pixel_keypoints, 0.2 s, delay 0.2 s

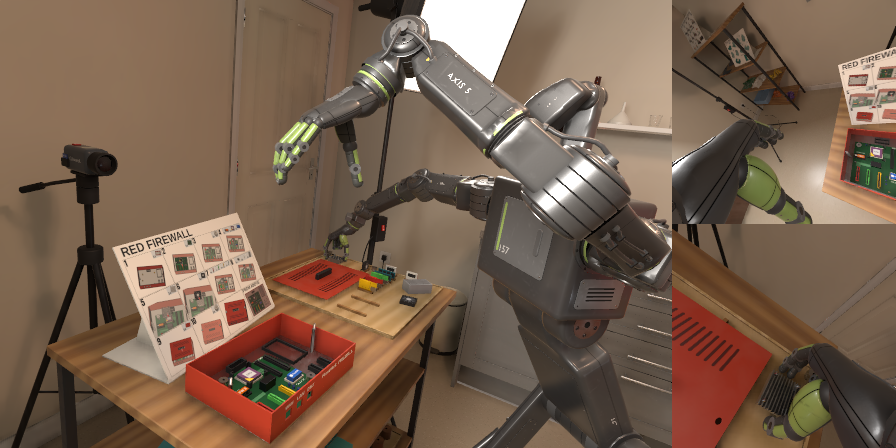R 2 133 1646, -5 100 7, -89 -8 45, 61, tips 15 9 125, 24 85 126, 7 85 125, -10 40 66, -21 39 60. L -23 -70 619, -11 96 25, 97 4 25, 96, tips 15 12 123, 21 -106 124, 4 -106 125, -13 -107 122, -28 -104 102. Base. Camera 568, 11 -96 -25

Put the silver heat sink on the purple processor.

R501504501505551504495548497t500507500i500494500m500495500l500500500 L491305502 B500500500
